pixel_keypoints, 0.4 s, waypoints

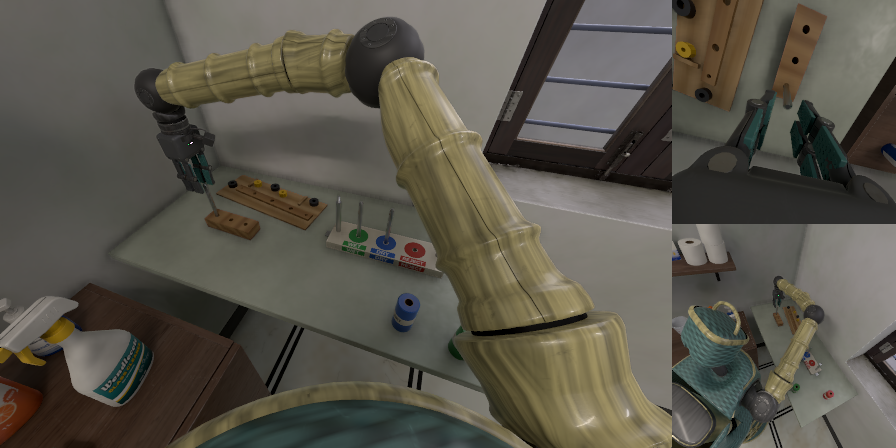R -375 -116 722, 1 72 69, -34 65 -68, 32. Base. Head -13 44. Camera 1463, 0 -72 -69

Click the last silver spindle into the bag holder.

R349388526373439523360454524 B500500500
